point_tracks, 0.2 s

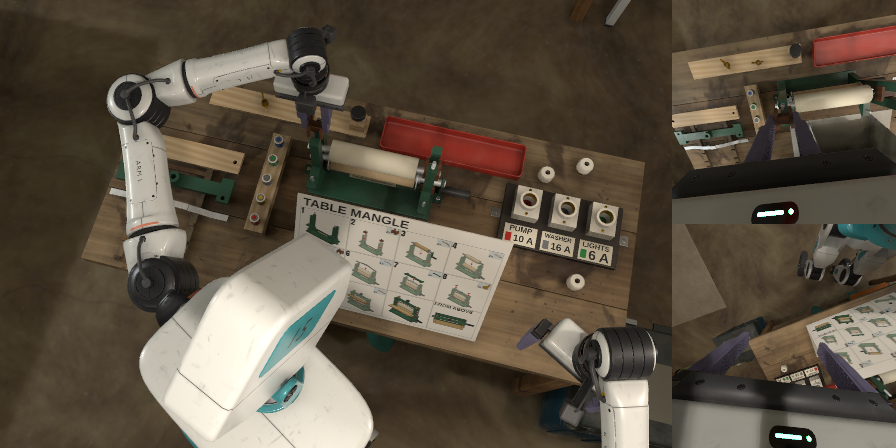R 355 238 1033, 3 31 95, -71 -66 24, 128. L -41 -203 1310, 3 31 95, 97 23 -10, 32. Base. Camera 2214, -3 -31 -95
0: (583.2, 364.0, 0.919)
1: (595.4, 405.8, 1.015)
2: (521.5, 339.5, 1.050)
10: (311.3, 92.5, 1.196)
11: (327.4, 125.2, 1.307)
12: (302.5, 119.7, 1.312)
base: (0.000, 0.000, 0.000)

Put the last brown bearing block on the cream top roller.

0: (583.0, 364.0, 0.919)
1: (595.3, 405.8, 1.015)
2: (521.4, 339.6, 1.050)
10: (311.7, 93.7, 1.204)
11: (320.2, 124.7, 1.316)
12: (310.7, 122.6, 1.319)
